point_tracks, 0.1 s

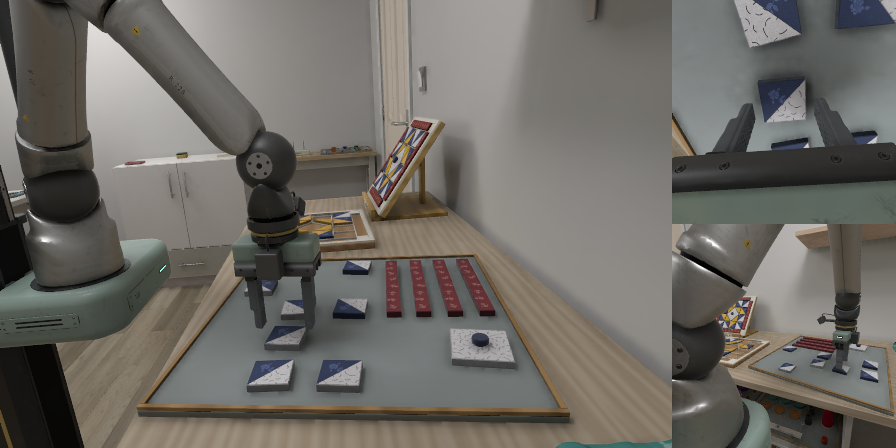R -73 134 619, 7 96 27, 98 -2 -18, 62. Base. Camera 337, -7 -96 -27
0: (274.6, 237.1, 0.587)
1: (256.6, 316.9, 0.627)
2: (311.9, 317.8, 0.612)
base: (0.000, 0.000, 0.000)

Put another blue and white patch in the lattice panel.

0: (275.8, 248.2, 0.592)
1: (257.7, 326.7, 0.631)
2: (312.7, 327.9, 0.616)
